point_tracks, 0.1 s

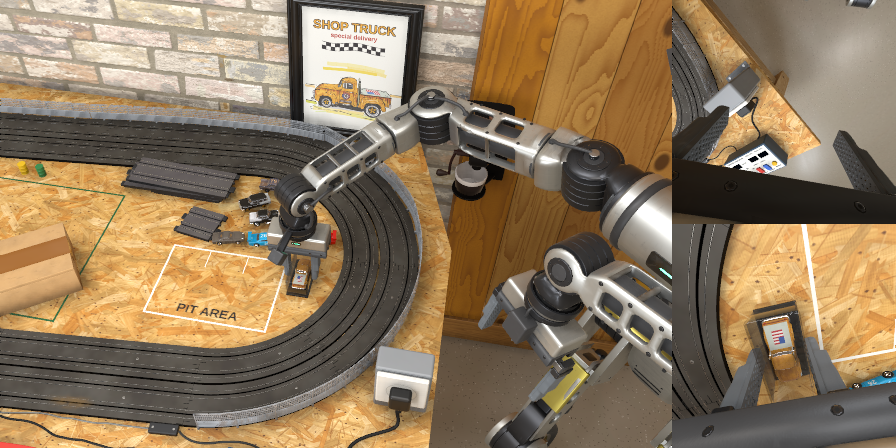R -67 90 1356, 1 67 74, -98 -14 14, 43. L 244 182 955, -18 66 73, 45 72 -53, 110. Camera 1083, 0 -67 -74
0: (297.8, 228.1, 1.268)
1: (316.5, 271.4, 1.352)
2: (285.0, 266.7, 1.361)
10: (546.7, 305.1, 0.867)
11: (540.1, 394.4, 0.921)
12: (484.6, 317.3, 0.990)

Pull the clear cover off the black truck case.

0: (297.8, 227.5, 1.267)
1: (314.4, 270.6, 1.352)
2: (287.0, 266.5, 1.359)
10: (545.3, 304.8, 0.878)
11: (521.5, 392.3, 0.932)
12: (477.2, 310.2, 0.997)
